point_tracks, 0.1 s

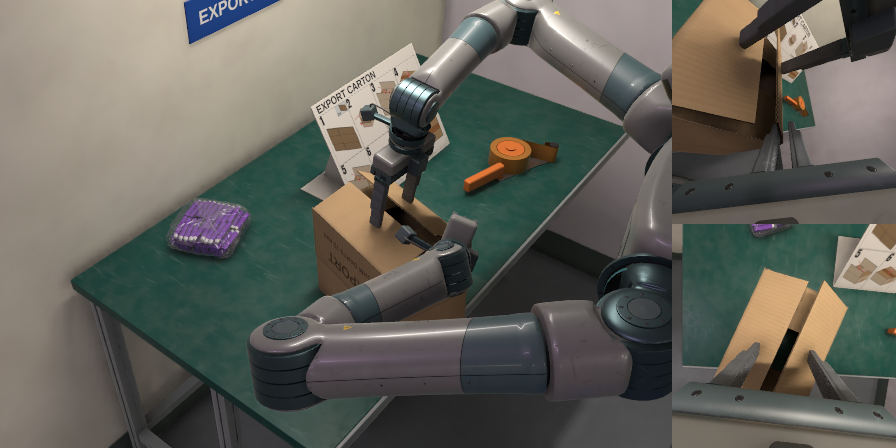R 111 -32 1491, -9 68 73, 67 -50 55, 89. L 226 20 1439, 20 -20 96, 33 -91 -26, 16. Base. Camera 1204, 0 -77 -64
0: (400.9, 161.7, 1.404)
1: (373.6, 220.5, 1.462)
2: (408.7, 193.7, 1.521)
10: (450.9, 248.5, 1.324)
11: (457.9, 224.9, 1.434)
12: (450.8, 242.2, 1.443)
base: (0.000, 0.000, 0.000)

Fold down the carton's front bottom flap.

0: (400.8, 162.8, 1.407)
1: (373.8, 221.4, 1.464)
2: (408.2, 195.0, 1.523)
10: (449.9, 249.7, 1.325)
11: (457.2, 225.9, 1.435)
12: (449.8, 242.8, 1.445)
